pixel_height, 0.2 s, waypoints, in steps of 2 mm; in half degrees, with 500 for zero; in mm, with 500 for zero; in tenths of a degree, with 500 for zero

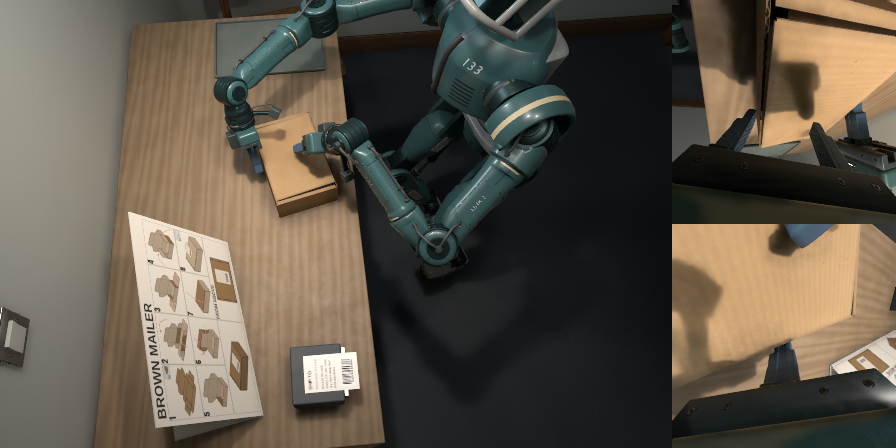R -201 1164 681, 21 86 -46, 33 -51 -79, 0. L -62 1129 718, -43 82 38, -89 -33 -30, 75. Base. Camera 2083, 0 91 41, 100 0 0

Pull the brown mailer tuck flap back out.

R258166459500500500502 L308148476 B500500500
